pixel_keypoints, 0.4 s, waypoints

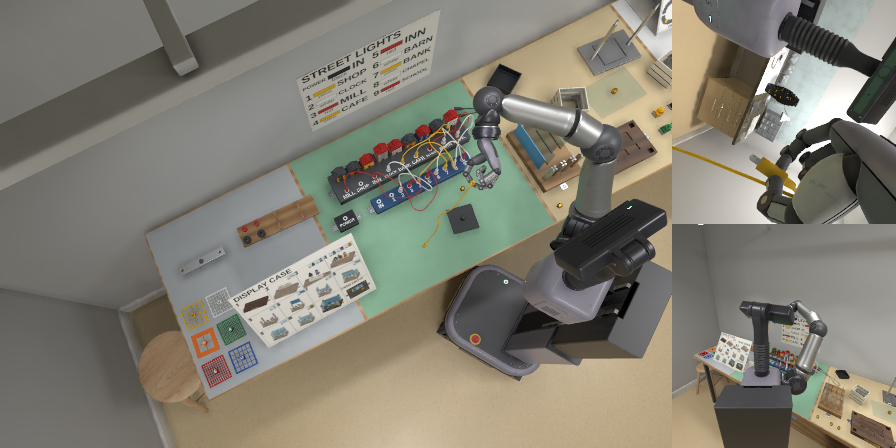R 329 -92 1181, -57 75 33, 71 66 -25, 1, tips 16 28 91, 17 46 92, 6 37 53, -9 37 46. Base. Camera 1687, -9 -27 -96

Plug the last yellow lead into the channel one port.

R667383501631439499636444501t501511495i500490493m500500500r500499501 B521557476
